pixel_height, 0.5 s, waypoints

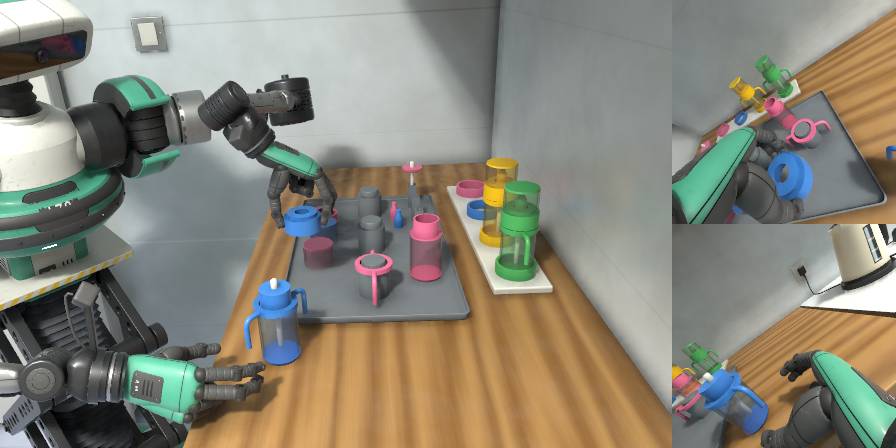R -164 469 614, 62 34 71, 76 0 -66, 74, tips 15 2 124, 24 91 125, 6 92 125, -10 40 66, -21 39 60. L -77 373 865, 0 100 -1, -98 0 -18, 54, tips 15 -11 124, 24 -81 125, 7 -80 125, -10 -42 56, -22 -42 51. Base. Camera 516, -2 41 91, 100 5 0

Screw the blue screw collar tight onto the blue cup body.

R232361046t500500500i500500500m500500500r500500500l500500500 L291229155500440501486t501479497i499511499m500512498r500500501l501501500 B499500500
